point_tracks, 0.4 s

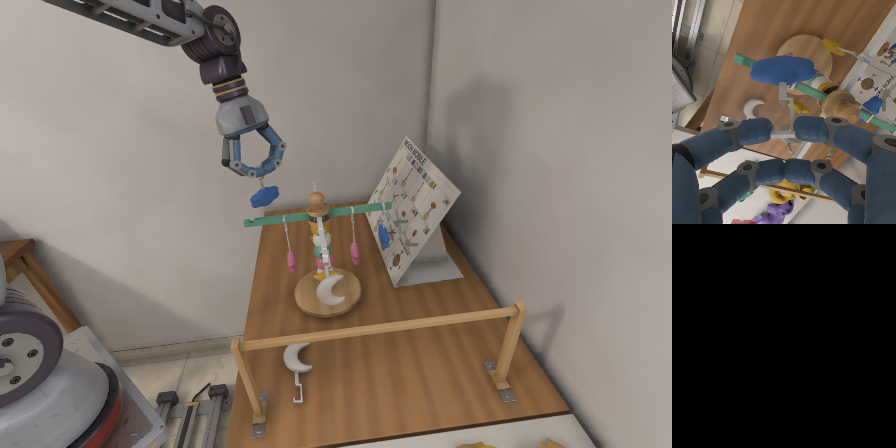R -146 -101 681, 26 85 45, 80 -45 39, 13, tips 18 -15 131, 18 14 131, -18 6 130, -18 -6 130. Base. Camera 1382, -8 -84 -53
0: (239.2, 113.4, 0.627)
1: (255.0, 176.2, 0.674)
2: (269.5, 169.8, 0.687)
3: (0.018, -0.015, 0.131)
4: (0.018, 0.014, 0.131)
5: (-0.018, 0.006, 0.130)
6: (-0.018, -0.006, 0.130)
base: (0.000, 0.000, 0.000)

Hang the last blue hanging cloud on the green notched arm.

0: (232.1, 137.9, 0.692)
1: (258.9, 189.0, 0.745)
2: (264.1, 184.0, 0.758)
3: (0.018, -0.011, 0.129)
4: (0.018, 0.008, 0.128)
5: (-0.018, 0.002, 0.128)
6: (-0.018, -0.002, 0.128)
